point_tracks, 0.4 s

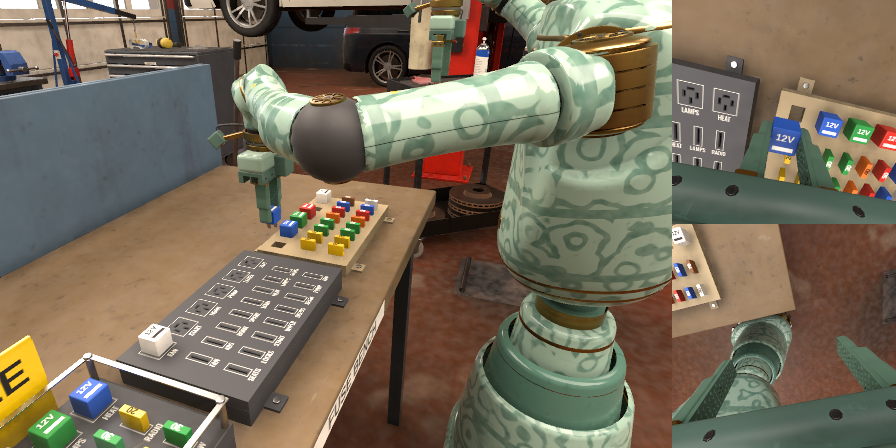R 241 -347 1015, 1 90 43, 36 -41 84, 110. L -119 -22 801, 1 90 43, 35 -41 84, 27. Base. Camera 427, -1 -90 -43
0: (444.4, 15.0, 0.963)
1: (434.6, 76.0, 0.960)
2: (443.6, 69.4, 1.069)
10: (264.3, 146.7, 0.749)
11: (275.5, 206.3, 0.821)
12: (263.2, 216.1, 0.782)
base: (0.000, 0.000, 0.000)

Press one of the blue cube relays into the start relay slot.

0: (444.5, 14.9, 0.962)
1: (434.7, 76.0, 0.960)
2: (443.7, 69.3, 1.069)
10: (233.0, 156.4, 0.667)
11: (244.5, 225.0, 0.727)
12: (238.0, 230.1, 0.710)
